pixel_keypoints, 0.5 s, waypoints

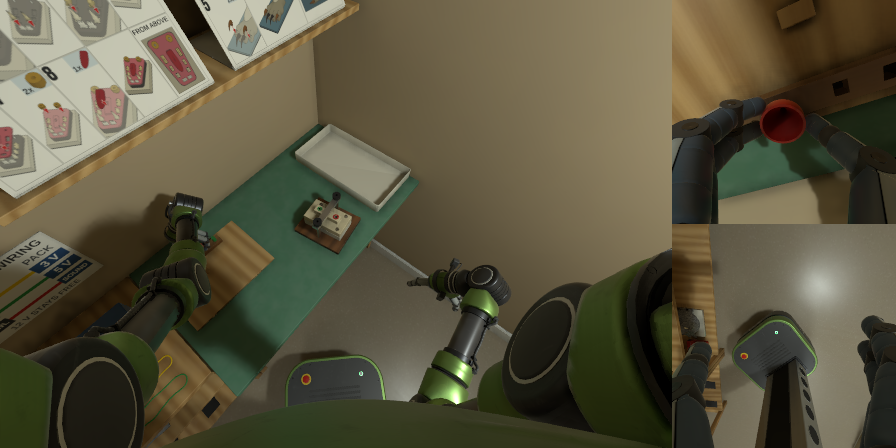R 304 218 873, 3 45 89, 89 40 -23, 126, tips 0 -75 146, 12 74 147, -12 74 147. L -499 85 1008, 2 49 87, -92 35 -18, 33, tips 0 26 145, 12 -24 147, -12 -25 146. Base. Camera 970, 0 -51 -86

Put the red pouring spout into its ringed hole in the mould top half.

R608588500 L345510500357537502367531498t500491497i500508498m500506498 B500500500
